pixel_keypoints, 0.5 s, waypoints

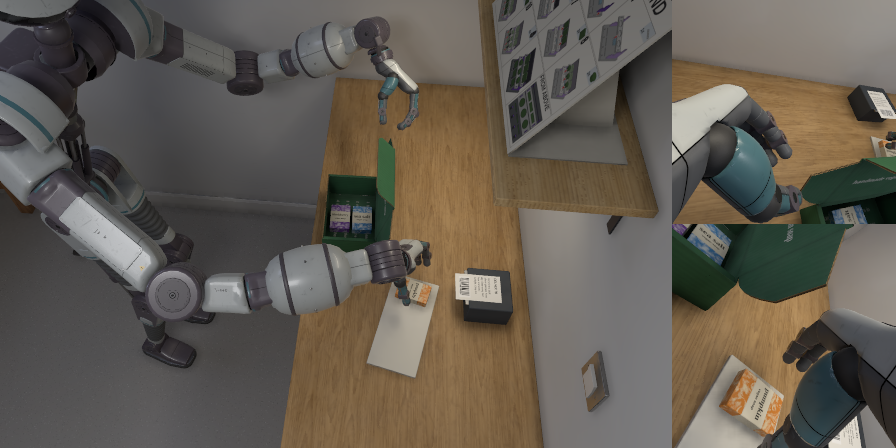R 197 140 1473, 30 66 69, 37 -75 55, 103, tips 22 -4 153, 30 119 155, 5 120 155. L 163 -293 1640, -24 96 11, -96 -21 -20, 36, tips 21 -30 153, 30 -86 155, 6 -86 154. Base. Camera 2220, 0 -59 -81

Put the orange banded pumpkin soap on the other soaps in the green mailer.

R565544515568615515582561512t500505500i500495500m500496500 L567282501546341500566350501t500501500i500500500m500500500 B500500500
